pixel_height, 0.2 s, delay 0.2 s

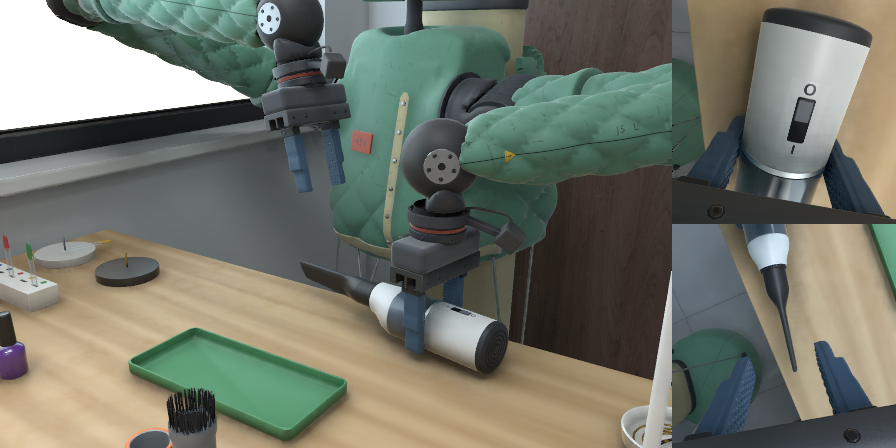R -21 189 810, 18 96 -19, -70 0 -71, 51. L 114 343 676, 0 100 0, -71 0 -70, 60. Camera 365, 0 30 96, 100 0 0

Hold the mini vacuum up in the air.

R320178176 L433302058500500500490
